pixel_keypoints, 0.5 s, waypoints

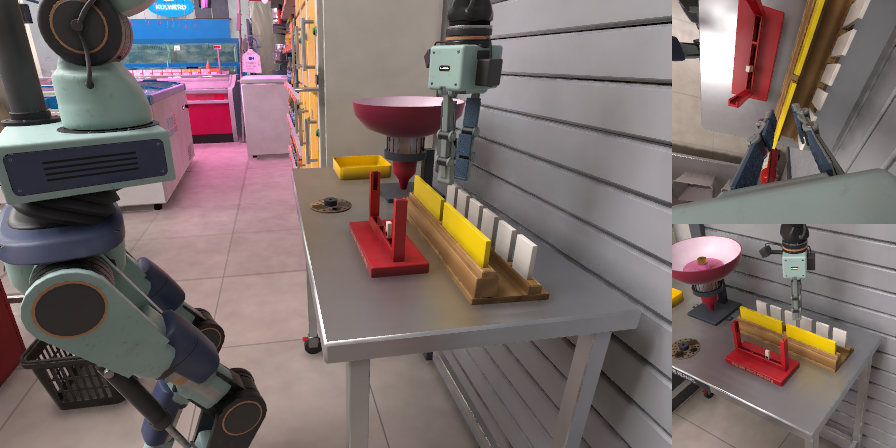R 192 -90 660, 1 93 37, 79 -24 57, 30. Base. Camera 1076, -1 -93 -37

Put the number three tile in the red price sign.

R655320678634418686659416650 B500500500
